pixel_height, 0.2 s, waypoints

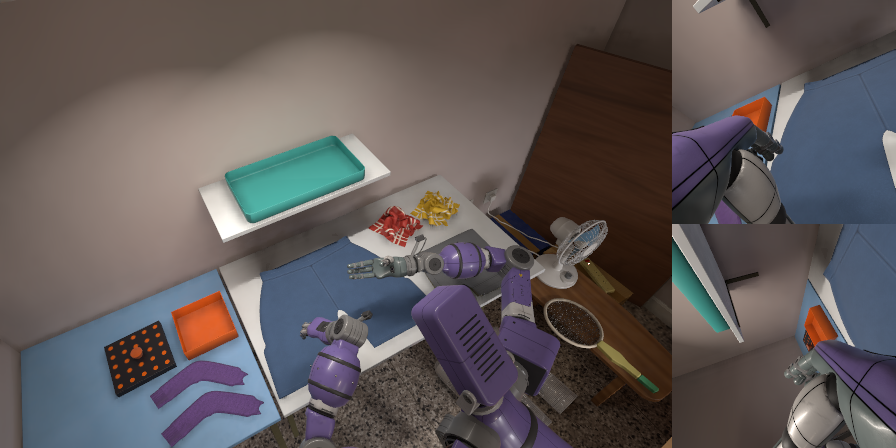R 56 992 732, -63 -59 -50, -77 56 31, 96, tips 15 -12 123, 21 106 124, 4 106 125, -13 107 122. L -71 1142 571, 0 100 0, 80 0 -59, 96, tips 15 12 123, 21 -106 124, 4 -106 125, -13 -107 122. Base. Camera 1329, -3 74 67, 100 3 0

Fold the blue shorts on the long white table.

R360258339431494493500t500500500i500500500m500500500r500500500 L324340187
